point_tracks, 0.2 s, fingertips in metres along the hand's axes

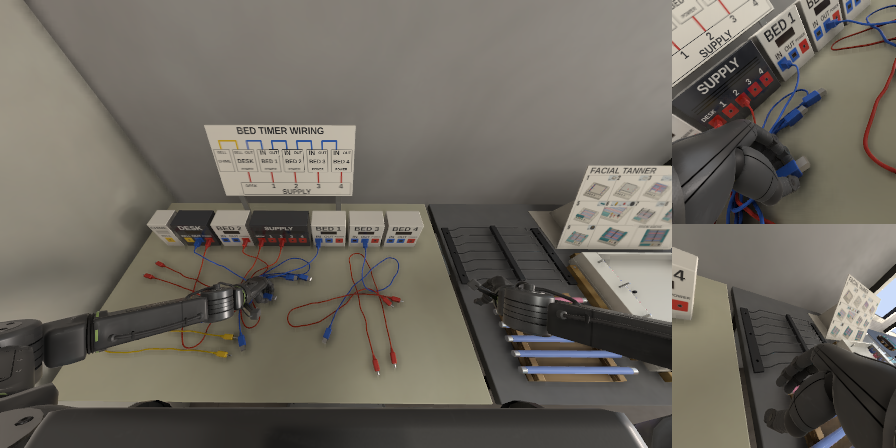R 380 188 586, -10 55 83, 71 -55 45, 27, tips 13 19 104, 17 59 105, 3 59 105, -11 59 102, -23 62 91. L -215 229 706, 14 66 74, -24 75 -62, 10, tips 13 -29 104, 19 -53 105, 4 -52 105, -11 -47 103, -23 -48 92. Base. Head 0 50. Camera 705, 0 -64 -77
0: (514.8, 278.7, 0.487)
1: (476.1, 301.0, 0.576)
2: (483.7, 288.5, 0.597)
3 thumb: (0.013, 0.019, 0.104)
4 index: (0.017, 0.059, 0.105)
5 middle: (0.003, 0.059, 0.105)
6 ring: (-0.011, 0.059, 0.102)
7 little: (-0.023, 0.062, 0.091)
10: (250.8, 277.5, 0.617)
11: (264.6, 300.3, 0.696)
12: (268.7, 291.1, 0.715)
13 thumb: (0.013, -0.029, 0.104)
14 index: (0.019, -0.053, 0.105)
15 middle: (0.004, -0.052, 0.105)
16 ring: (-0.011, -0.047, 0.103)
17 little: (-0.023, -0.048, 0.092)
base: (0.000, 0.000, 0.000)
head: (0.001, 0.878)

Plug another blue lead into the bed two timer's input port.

0: (514.8, 278.7, 0.487)
1: (476.1, 301.1, 0.576)
2: (483.7, 288.5, 0.597)
3 thumb: (0.013, 0.020, 0.104)
4 index: (0.017, 0.060, 0.106)
5 middle: (0.003, 0.060, 0.105)
7 little: (-0.023, 0.061, 0.092)
10: (250.6, 277.2, 0.615)
11: (265.2, 298.4, 0.698)
12: (267.9, 292.4, 0.710)
13 thumb: (0.016, -0.055, 0.092)
14 index: (0.017, -0.038, 0.099)
15 middle: (0.004, -0.042, 0.101)
16 ring: (-0.011, -0.047, 0.102)
head: (0.000, 0.878)
